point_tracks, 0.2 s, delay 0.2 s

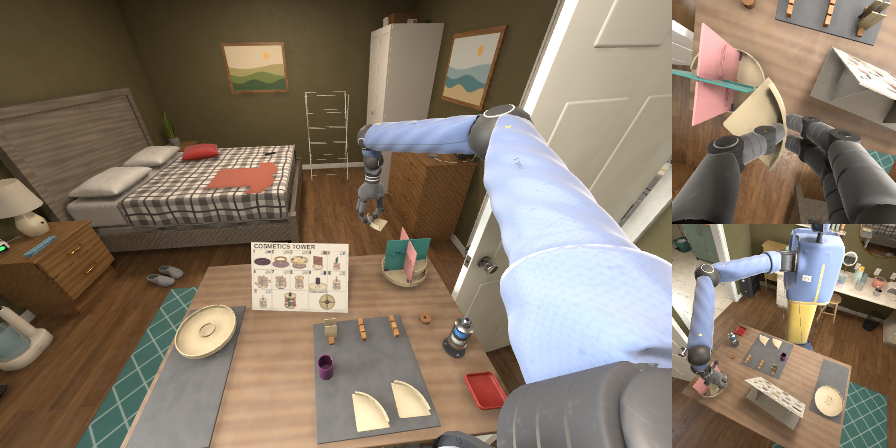R 150 -22 1072, 2 86 51, -96 15 -22, 0, tips 0 -9 176, 15 10 178, -15 10 177. Head -26 34. Camera 914, -2 -82 -57
0: (370.3, 193.2, 1.010)
1: (370.9, 217.8, 1.074)
2: (366.6, 218.4, 1.069)
3: (0.000, -0.009, 0.176)
4: (0.015, 0.010, 0.178)
5: (-0.015, 0.010, 0.177)
head: (-0.446, 0.596)

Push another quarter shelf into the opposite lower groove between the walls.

0: (370.7, 201.6, 1.095)
1: (371.6, 224.3, 1.155)
2: (367.5, 223.7, 1.161)
3: (0.000, 0.009, 0.167)
4: (0.015, -0.005, 0.171)
5: (-0.015, -0.003, 0.172)
